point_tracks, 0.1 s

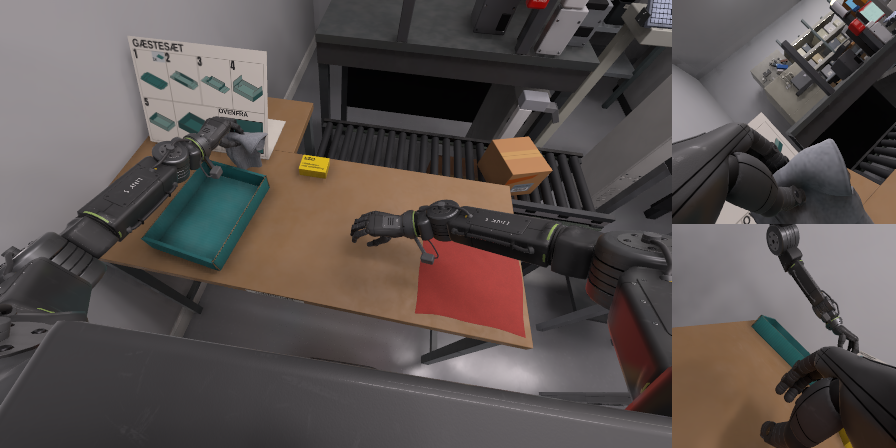R 68 42 697, -43 41 80, -89 -34 -31, 29, tips 13 19 104, 17 61 105, 4 61 106, -10 61 102, -23 63 92. L -263 -233 745, 27 -9 96, -32 93 18, 11, tips 15 -26 106, 18 -50 106, 4 -49 106, -10 -47 102, -23 -44 92. Base. Head 8 59. Camera 1472, 0 -51 -86
0: (390.5, 219.9, 0.601)
1: (370.5, 243.0, 0.705)
2: (353.7, 236.7, 0.690)
3: (0.013, 0.019, 0.104)
4: (0.017, 0.061, 0.105)
5: (0.004, 0.061, 0.106)
6: (-0.010, 0.061, 0.102)
7: (-0.023, 0.063, 0.092)
10: (205.2, 125.1, 0.630)
11: (235.7, 141.9, 0.748)
12: (238.7, 130.6, 0.743)
13: (0.015, -0.026, 0.106)
14: (0.018, -0.050, 0.106)
15: (0.004, -0.049, 0.106)
16: (-0.010, -0.047, 0.102)
17: (-0.023, -0.044, 0.092)
base: (0.000, 0.000, 0.000)
head: (0.145, 1.027)

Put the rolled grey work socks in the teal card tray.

0: (390.5, 219.9, 0.601)
1: (370.6, 243.0, 0.705)
2: (353.6, 236.7, 0.690)
3: (0.013, 0.018, 0.105)
7: (-0.023, 0.062, 0.092)
10: (206.2, 128.4, 0.633)
11: (236.3, 143.1, 0.750)
12: (238.2, 135.8, 0.747)
13: (0.013, -0.036, 0.103)
14: (0.017, -0.044, 0.104)
15: (0.003, -0.046, 0.105)
16: (-0.010, -0.046, 0.102)
